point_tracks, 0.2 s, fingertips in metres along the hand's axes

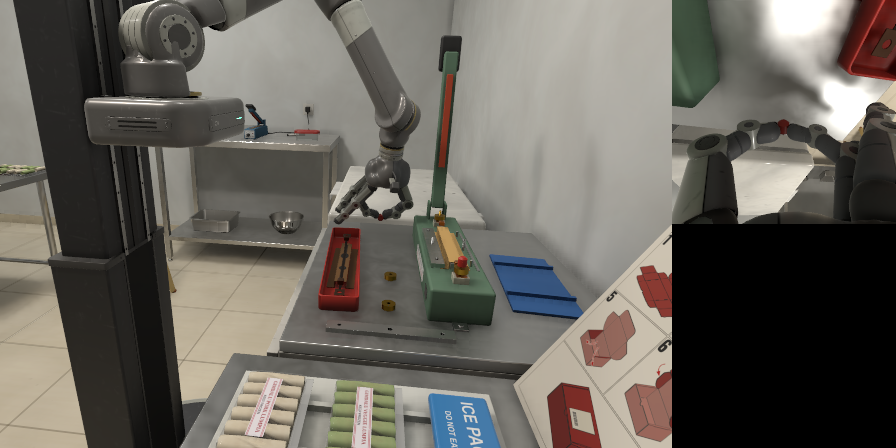R 117 -19 1106, -9 83 54, -100 -7 -6, 8, tips 0 -17 158, 30 111 168, 0 14 160, -30 107 170. Base. Camera 366, 3 -95 -32
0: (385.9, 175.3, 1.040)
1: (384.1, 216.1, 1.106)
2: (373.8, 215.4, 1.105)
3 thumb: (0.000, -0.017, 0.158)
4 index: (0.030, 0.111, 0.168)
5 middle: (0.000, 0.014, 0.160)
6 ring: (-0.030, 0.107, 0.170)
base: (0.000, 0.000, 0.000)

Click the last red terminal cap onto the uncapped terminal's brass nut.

0: (382.0, 173.3, 1.049)
1: (379.5, 215.6, 1.106)
2: (372.1, 215.2, 1.105)
3 thumb: (0.000, -0.015, 0.157)
4 index: (0.030, 0.114, 0.165)
5 middle: (0.000, 0.012, 0.158)
6 ring: (-0.030, 0.108, 0.169)
